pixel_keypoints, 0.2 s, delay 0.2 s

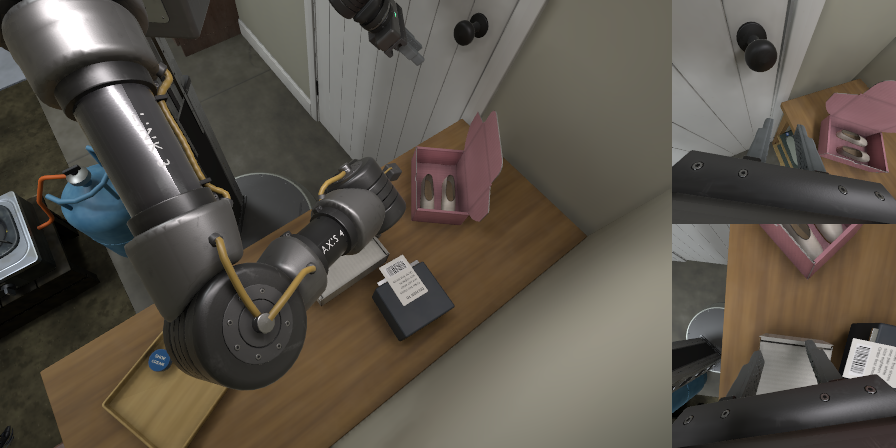R 59 -3 735, 16 23 96, 82 51 -26, 58. L 182 -386 789, 74 27 62, 2 91 -42, 30. Base. Camera 767, 2 -42 -91

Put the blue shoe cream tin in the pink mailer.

R465508467472513473494553461 L544194500 B500500500
